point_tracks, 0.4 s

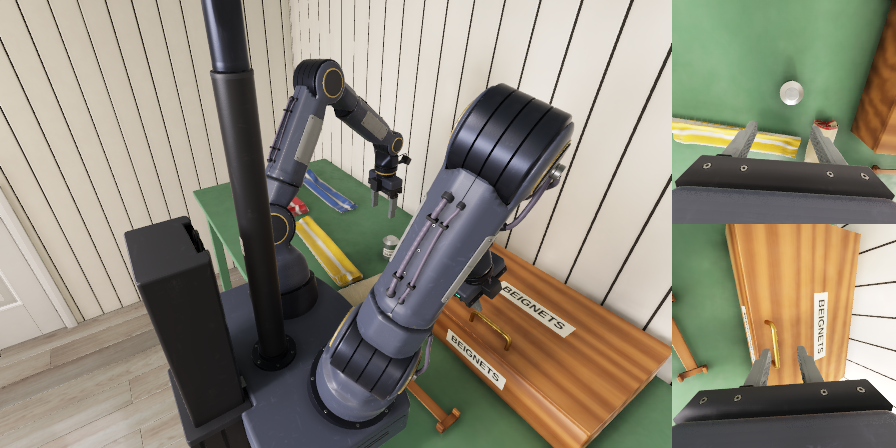R 326 163 798, 43 58 69, 73 -67 11, 37. L 151 -50 1170, 1 84 55, 53 46 -71, 75. Base. Camera 794, -1 -84 -55
0: (474.6, 270.6, 0.715)
1: (474.5, 306.4, 0.795)
2: (492.4, 288.2, 0.801)
10: (384.5, 173.3, 1.105)
11: (391.6, 213.9, 1.136)
12: (373.1, 201.2, 1.204)
base: (0.000, 0.000, 0.000)

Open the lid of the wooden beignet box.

0: (476.7, 278.1, 0.718)
1: (476.4, 313.1, 0.798)
2: (494.3, 294.9, 0.804)
10: (384.9, 173.3, 1.104)
11: (391.9, 213.9, 1.136)
12: (373.4, 201.2, 1.204)
